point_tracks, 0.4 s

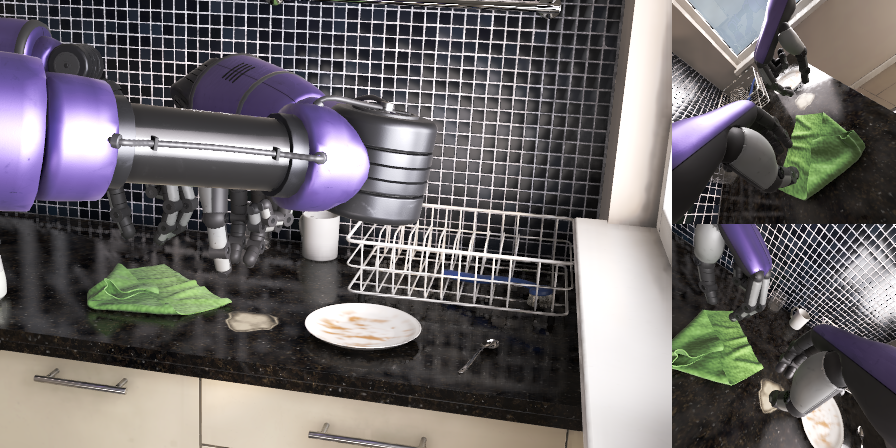R -177 57 1591, -5 96 26, 35 -23 91, 44, tips 26 47 218, 41 117 219, 11 117 219, -17 70 115, -37 68 104. L -365 8 1766, -5 97 26, -97 -10 20, 45, tips 26 -46 218, 41 -118 219, 11 -118 219, -17 -70 115, -37 -68 104. Camera 614, 4 -96 -27
0: (233.7, 188.2, 1.560)
1: (223.8, 260.8, 1.562)
2: (240.5, 251.1, 1.621)
3: (0.026, 0.047, 0.218)
4: (0.041, 0.117, 0.219)
5: (0.011, 0.117, 0.219)
6: (-0.017, 0.070, 0.115)
7: (-0.037, 0.068, 0.104)
10: (144.3, 166.0, 1.735)
11: (128.9, 225.7, 1.772)
12: (160.8, 229.1, 1.759)
13: (0.026, -0.046, 0.218)
14: (0.041, -0.118, 0.219)
15: (0.011, -0.118, 0.219)
16: (-0.017, -0.070, 0.115)
17: (-0.037, -0.068, 0.104)

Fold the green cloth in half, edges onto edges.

0: (216.5, 192.9, 1.606)
1: (205.9, 263.2, 1.610)
2: (226.5, 254.0, 1.666)
3: (0.026, 0.046, 0.218)
6: (-0.018, 0.070, 0.115)
7: (-0.037, 0.068, 0.105)
10: (148.4, 170.8, 1.766)
11: (132.6, 230.6, 1.796)
12: (166.7, 231.1, 1.801)
14: (0.041, -0.118, 0.220)
16: (-0.018, -0.070, 0.115)
17: (-0.037, -0.069, 0.104)
